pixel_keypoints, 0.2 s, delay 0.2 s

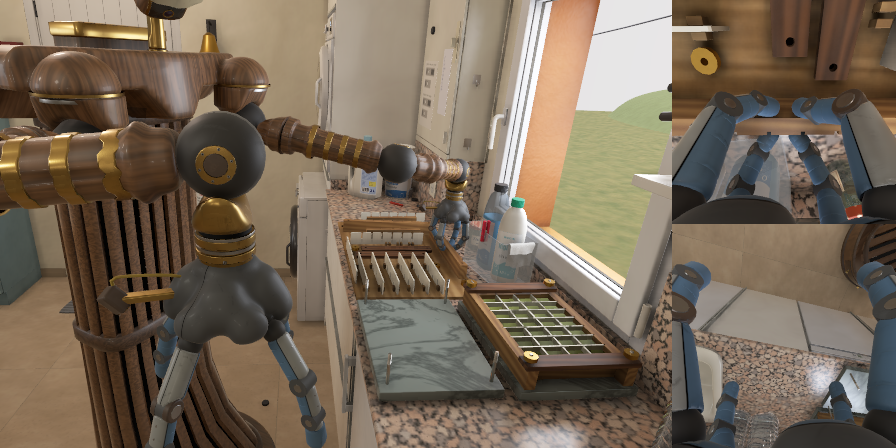R -119 200 516, -4 93 35, 45 -30 84, 195, tips 0 -110 179, 109 0 179, 0 109 179, -109 0 179. L 410 77 1641, -4 94 35, -76 -26 60, 32, tips 0 27 178, 24 3 178, -2 -25 178, -25 -3 177. Base. Camera 697, 4 -93 -35

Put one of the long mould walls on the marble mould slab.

R393620501325854501448681500 L610465465601511464611515469t500492497i488495494m503512494r511506495 B500500500
